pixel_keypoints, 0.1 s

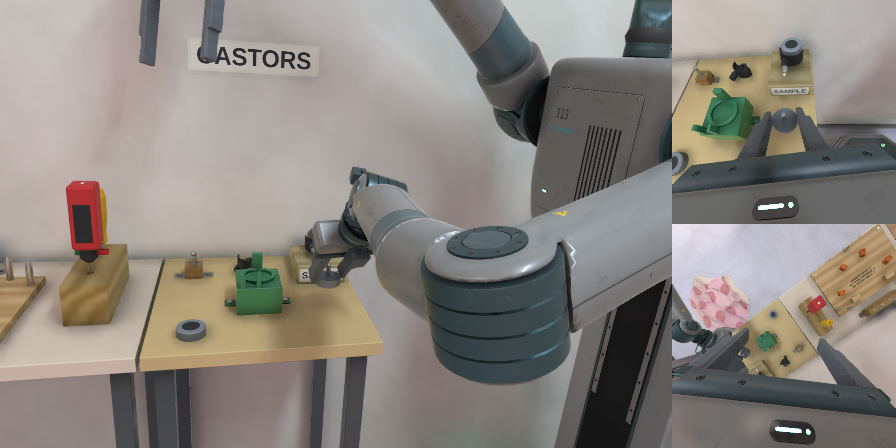R -250 -266 786, -10 99 6, -85 -12 51, 128. L -14 87 920, -29 46 84, 93 -6 35, 45. Base. Camera 437, 6 -95 -31

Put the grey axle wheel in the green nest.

R348137500 L487491481481535481453539480 B500500500
